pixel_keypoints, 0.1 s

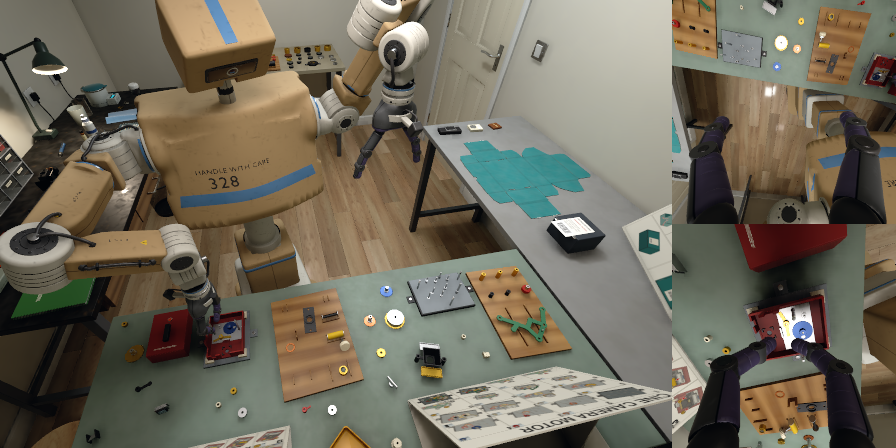R -324 263 845, -1 73 68, 10 -68 73, 16, tips 0 -17 146, 0 16 146. L 115 -131 704, 1 70 71, -92 28 -27, 126, tips 0 75 146, 0 -74 147. Base. Camera 888, -1 -70 -71

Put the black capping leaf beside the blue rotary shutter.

R365607499374658496380635503i500500500 L558333500 B500500500
